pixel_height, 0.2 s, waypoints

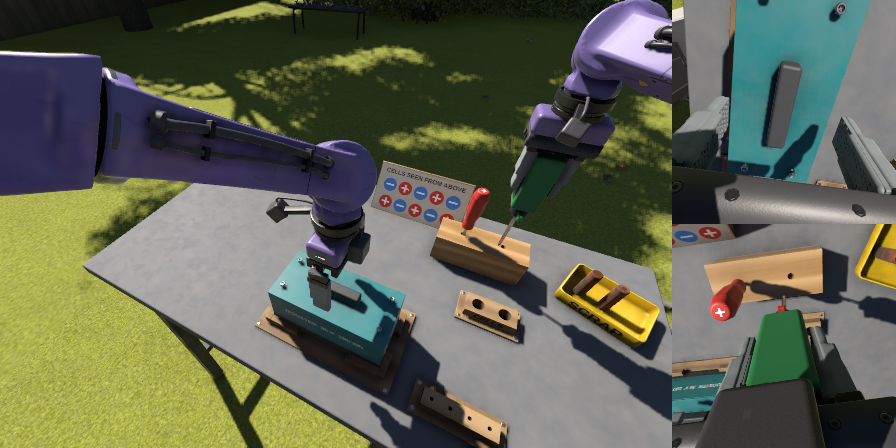R 340 318 410, -1 100 -2, 92 0 -40, 46. L 1 420 287, 0 100 0, 45 0 89, 94. Base. Head 3 45. Camera 571, 0 71 70, 100 0 0

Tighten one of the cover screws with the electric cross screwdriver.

R511188273501489500490 L338259203494495485500 B500500500
